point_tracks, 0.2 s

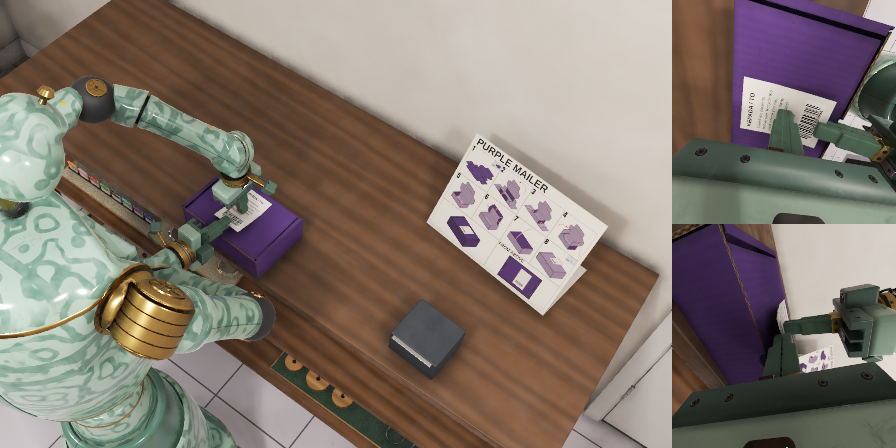R -254 -3 1688, 63 -52 57, 12 -67 -74, 0. L -217 -38 1710, 0 53 85, -64 65 -41, 0. Base. Camera 1493, 2 -56 -83
0: (184.4, 250.0, 1.619)
1: (223.8, 224.6, 1.696)
2: (223.9, 218.7, 1.681)
10: (235.3, 175.9, 1.608)
11: (238.2, 209.2, 1.705)
12: (244.2, 203.7, 1.714)
base: (0.000, 0.000, 0.000)

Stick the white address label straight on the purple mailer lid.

0: (184.3, 249.4, 1.618)
1: (223.8, 223.5, 1.693)
2: (223.8, 217.7, 1.679)
10: (235.4, 179.2, 1.617)
11: (238.3, 212.1, 1.715)
12: (244.2, 206.5, 1.723)
